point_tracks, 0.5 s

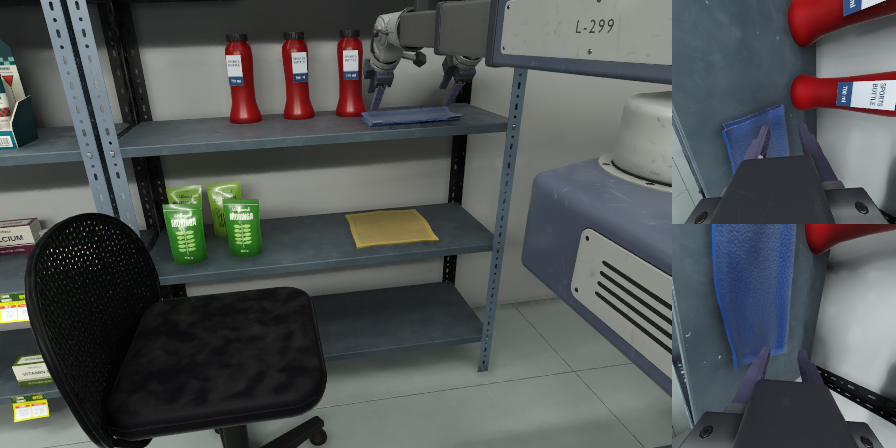R 286 -341 1159, -9 31 95, -13 -95 30, 40. L 95 -323 1135, -9 31 95, -12 -95 30, 40. Camera 1028, -3 -92 -40
0: (461.4, 62.3, 1.046)
1: (447.1, 102.3, 1.150)
2: (442.5, 82.6, 1.168)
10: (381.0, 66.1, 1.022)
11: (370.4, 86.4, 1.144)
12: (373.9, 106.8, 1.126)

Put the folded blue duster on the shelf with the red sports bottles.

0: (485.6, 64.5, 0.933)
1: (466.8, 107.6, 1.039)
2: (461.7, 85.4, 1.055)
10: (395.6, 68.9, 0.908)
11: (381.9, 89.6, 1.031)
12: (385.8, 112.7, 1.014)
